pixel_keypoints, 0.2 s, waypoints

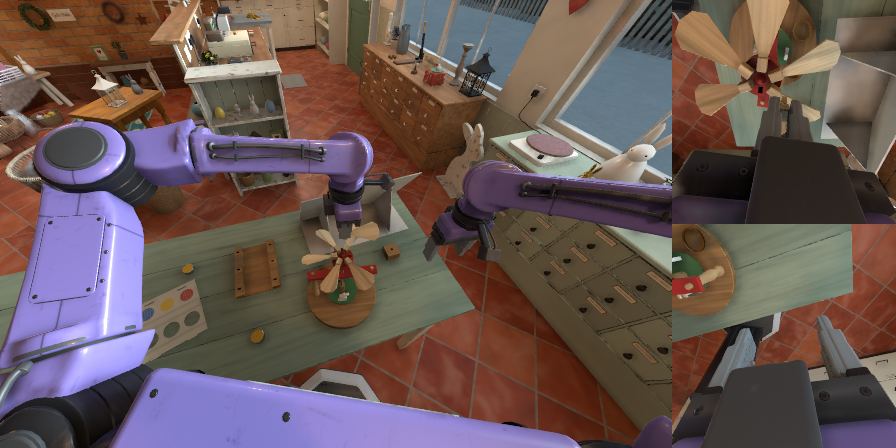R 259 65 537, 0 62 78, 98 -15 12, 70. L 20 16 543, 0 62 78, -11 -78 62, 11. Base. Camera 1530, 0 -62 -78

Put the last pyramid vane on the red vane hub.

R629492500 L512465490509512485510522497 B500500500
